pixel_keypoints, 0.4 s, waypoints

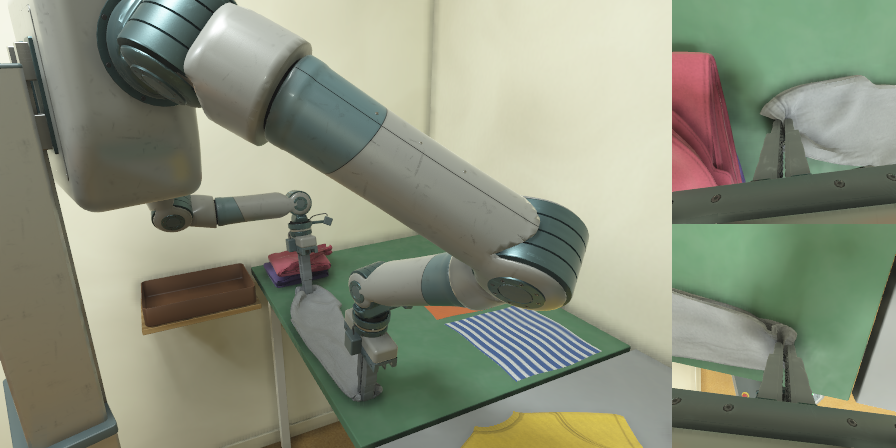R 59 336 907, -3 89 46, 39 43 -81, 4. L -83 192 1334, 10 98 16, 39 11 -92, 4. Base. Camera 1414, -3 -94 -33

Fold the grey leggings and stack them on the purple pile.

R532664499526727498529737504 L466530491472590491471588485
